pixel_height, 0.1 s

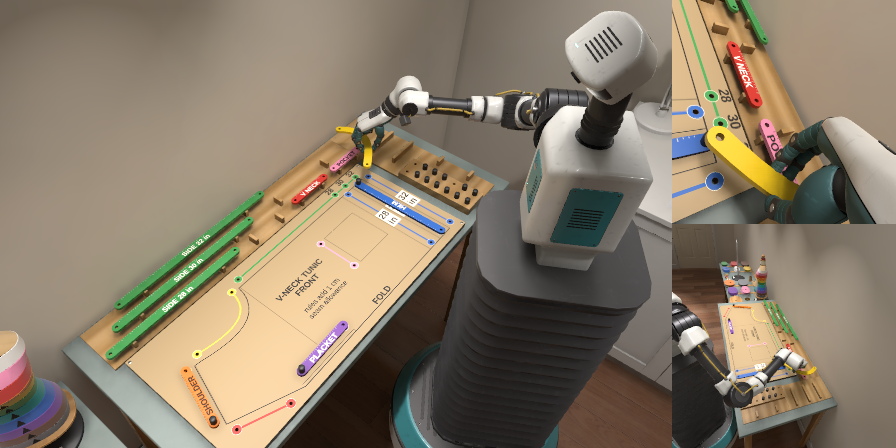R 101 1168 1359, -3 100 -1, -100 -3 -4, 19, tips 15 29 124, 24 63 125, 6 63 125, -10 42 56, -22 42 51. Base. Camera 1248, 0 75 66, 100 0 0

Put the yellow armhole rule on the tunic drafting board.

R357153081501520500485t501514497i499492498m500494498r500499501l500500500
